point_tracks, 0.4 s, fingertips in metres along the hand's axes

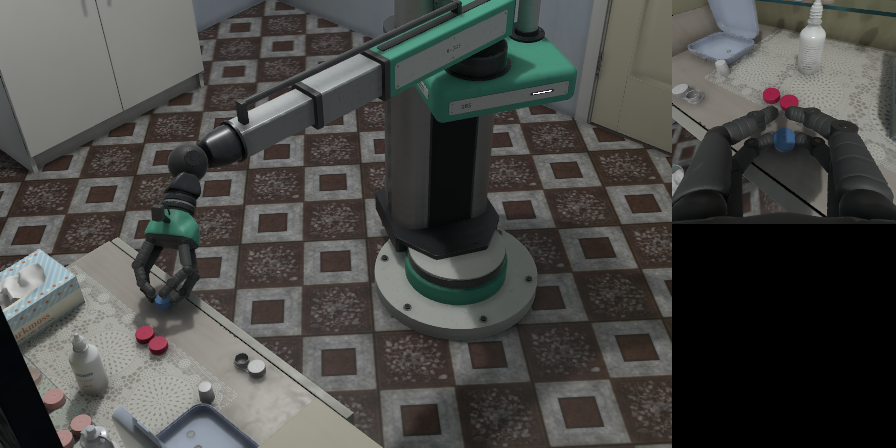R -306 121 1427, -14 94 -31, -98 -9 19, 6, tips 18 -13 144, 18 9 143, -18 20 146, -18 -20 146. Camera 1742, -5 -76 -64
0: (173.1, 227.7, 1.463)
1: (166.2, 293.7, 1.424)
2: (152.0, 292.1, 1.429)
3 thumb: (0.018, -0.013, 0.144)
4 index: (0.018, 0.009, 0.143)
5 middle: (-0.018, 0.020, 0.146)
6 ring: (-0.018, -0.020, 0.146)

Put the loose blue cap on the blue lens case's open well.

0: (183.4, 234.7, 1.434)
1: (186.3, 299.9, 1.385)
2: (171.1, 300.7, 1.388)
5 middle: (-0.018, 0.009, 0.142)
6 ring: (-0.018, -0.009, 0.143)
